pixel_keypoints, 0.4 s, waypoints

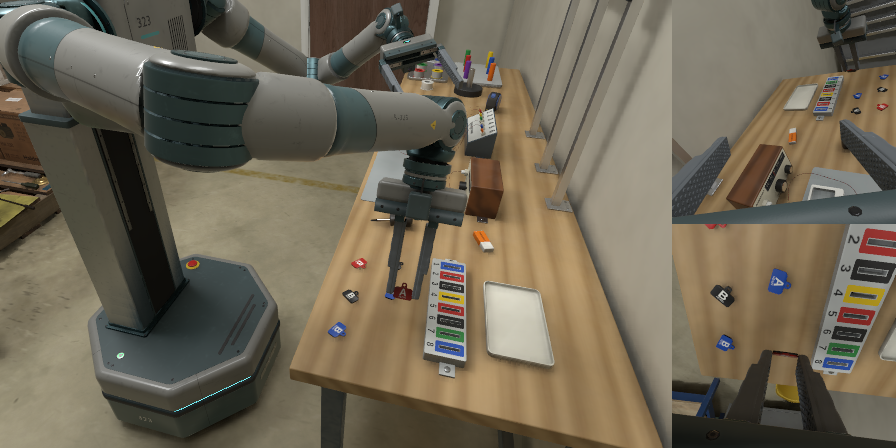R 108 101 665, -13 96 26, 96 19 -20, 29. L 217 -309 960, 28 81 -51, -96 28 -7, 128. Camera 1284, 3 -81 -59

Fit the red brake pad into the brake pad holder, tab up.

R621482515601560578614563587 L573251500563311500622287500
